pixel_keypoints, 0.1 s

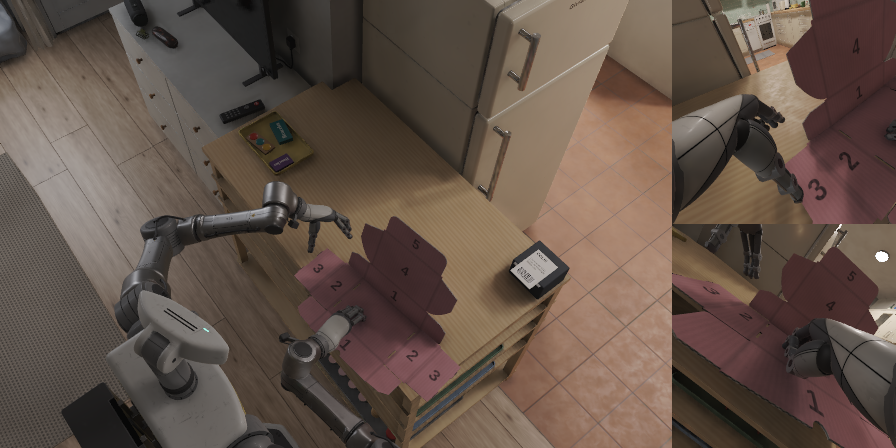R 26 296 1885, 32 22 92, 60 -80 -3, 3, tips 28 89 97, 25 106 135, 8 110 135, -11 102 131. L -19 53 1942, 20 78 59, -89 39 -22, 104, tips 9 10 133, 25 -112 135, 6 -113 135, -11 -113 131. Base. Camera 2549, -2 -55 -84

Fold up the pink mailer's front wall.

R496648506507658506510652506t501501498i500497501m501491502r500500500 L484501486469553495509537489t500499501 B500500500
